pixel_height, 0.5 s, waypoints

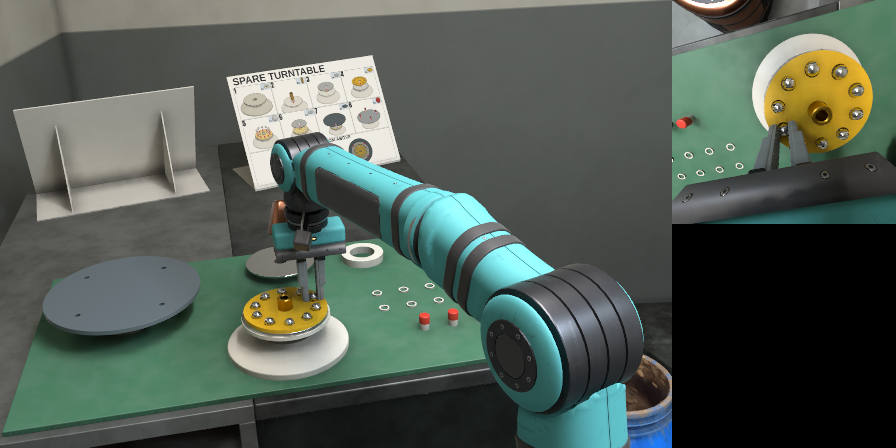R -70 607 1097, 0 100 0, -98 0 -19, 14. Camera 701, -2 41 91, 100 5 0

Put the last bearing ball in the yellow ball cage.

R312291094501500500515
